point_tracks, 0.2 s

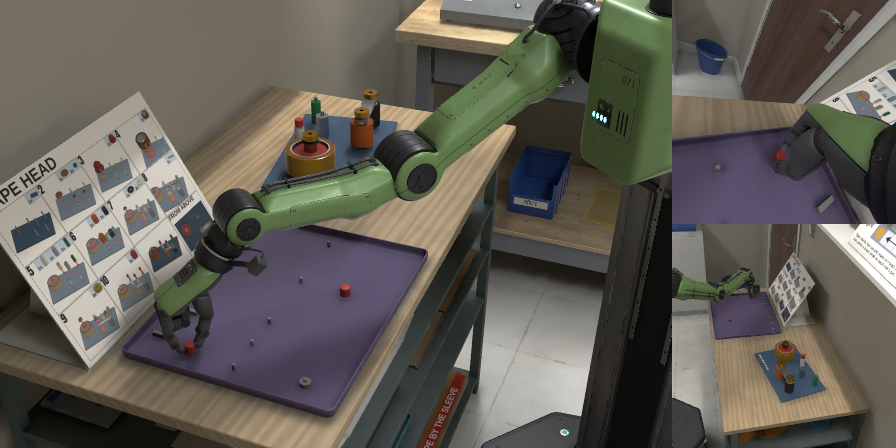R -230 184 1385, 2 84 54, -92 22 -32, 5, tips 15 32 124, 16 59 125, 7 44 66, -10 41 57. Base. Camera 918, -2 -84 -54
0: (178.1, 279.1, 1.321)
1: (194.6, 339.6, 1.389)
2: (179.1, 343.9, 1.381)
3: (0.015, 0.032, 0.124)
4: (0.016, 0.059, 0.125)
5: (0.007, 0.044, 0.066)
6: (-0.010, 0.041, 0.057)
base: (0.000, 0.000, 0.000)

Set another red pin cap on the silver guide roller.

0: (176.8, 269.8, 1.312)
1: (192.0, 331.6, 1.380)
2: (179.3, 335.0, 1.373)
3: (0.016, 0.043, 0.121)
4: (0.018, 0.049, 0.122)
5: (0.007, 0.044, 0.064)
